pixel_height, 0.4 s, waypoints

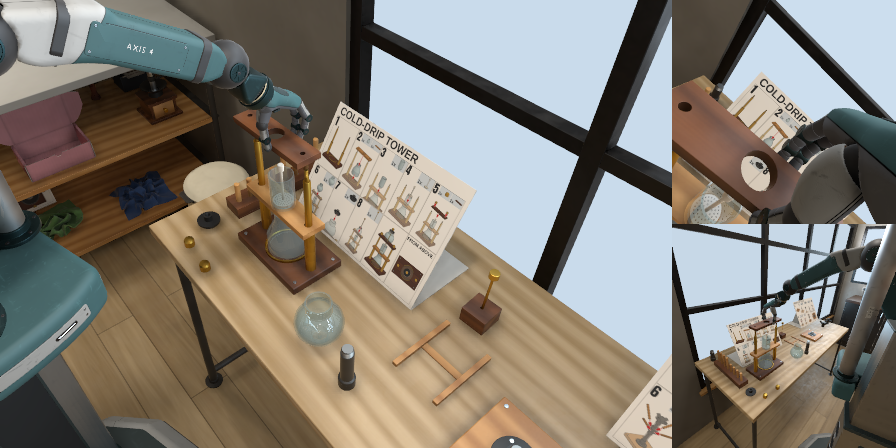R -105 650 908, -2 100 2, 75 1 66, 52, tips 16 13 124, 22 79 125, 4 80 125. Base. Camera 993, 0 70 72, 100 0 0

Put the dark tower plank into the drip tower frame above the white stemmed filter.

R285141336501503500485t502534492i499478496m500486497
